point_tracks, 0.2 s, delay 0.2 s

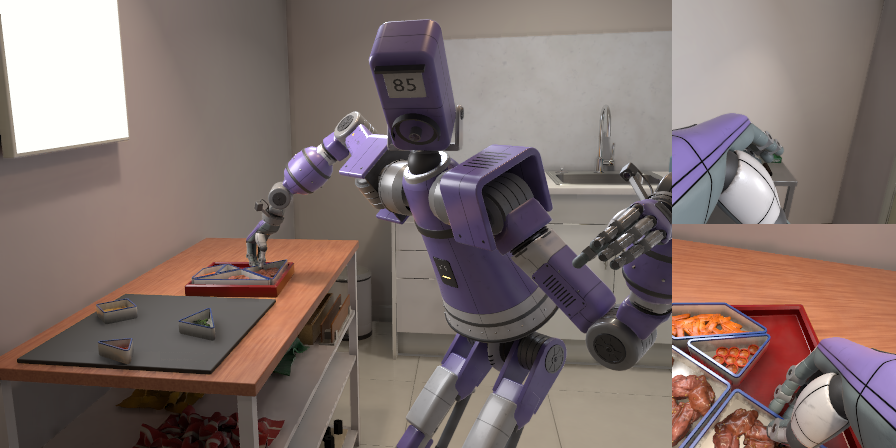R -230 123 1991, 6 99 -14, -68 14 72, 4, tips 16 35 124, 24 55 125, 5 54 124, -13 52 121. L 345 41 909, -81 58 -3, 12 22 97, 96, tips 15 12 123, 21 -106 124, 4 -106 125, -13 -107 122. Base. Camera 550, -3 -98 -20
0: (255.6, 224.6, 2.007)
1: (260.0, 264.2, 1.982)
2: (255.1, 265.0, 1.999)
3: (0.016, 0.035, 0.124)
4: (0.024, 0.055, 0.125)
5: (0.005, 0.054, 0.124)
6: (-0.013, 0.052, 0.121)
10: (660.5, 202.0, 0.913)
11: (579.6, 260.2, 0.966)
12: (601.1, 245.4, 0.853)
13: (0.015, 0.012, 0.123)
14: (0.021, -0.106, 0.124)
15: (0.004, -0.106, 0.125)
16: (-0.013, -0.107, 0.122)
base: (0.000, 0.000, 0.000)

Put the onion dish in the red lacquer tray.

0: (255.6, 224.5, 2.007)
1: (261.1, 264.0, 1.978)
2: (254.0, 265.1, 2.003)
3: (0.015, 0.031, 0.124)
4: (0.021, 0.062, 0.126)
5: (0.004, 0.061, 0.125)
6: (-0.013, 0.063, 0.121)
10: (660.6, 202.0, 0.913)
11: (579.7, 260.3, 0.966)
12: (601.2, 245.4, 0.853)
